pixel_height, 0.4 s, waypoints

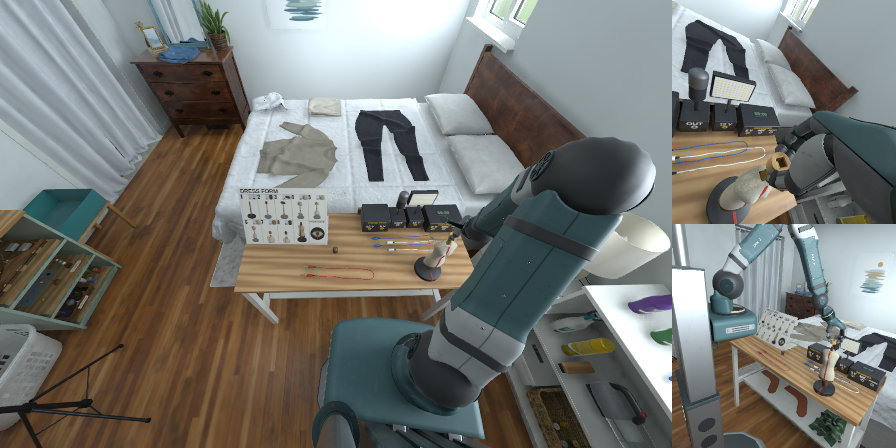R 443 707 455, -10 99 10, 69 0 72, 25, tips 15 26 124, 21 65 125, 4 66 125. Base. Head 7 55. Camera 1019, 0 81 58, 100 0 0

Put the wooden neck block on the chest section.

R451236295501502501485t500504499i500498499m500499500 B500500500
